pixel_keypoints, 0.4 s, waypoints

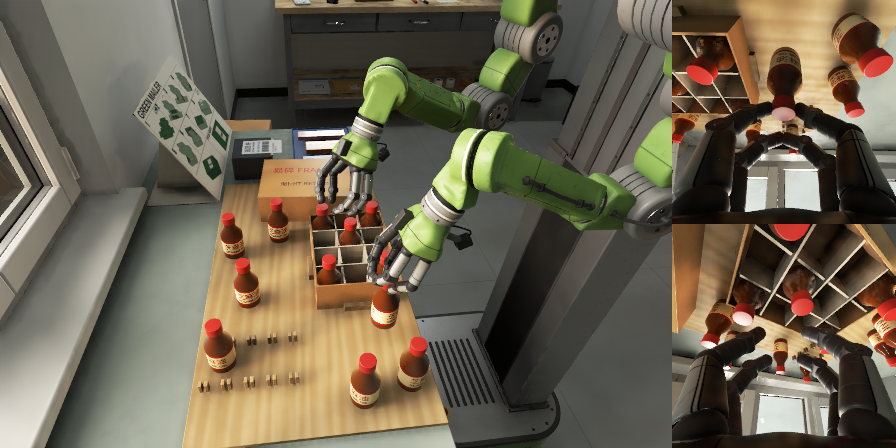R -1 -42 842, -38 86 33, 64 50 -58, 39, tips 18 -28 146, 18 27 147, -18 23 146, -18 -23 145. L 77 89 684, -49 70 52, 10 64 -76, 20, tips 18 17 146, 18 -19 146, -18 -5 141, -18 4 141. Base. Camera 1454, 1 -77 -64

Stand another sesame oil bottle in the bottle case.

R476379539450446538462464542t500501500i500500500m500504500r500496501 L567438516527518535526504517t500472485i500540477m500525485r500476486 B500500500
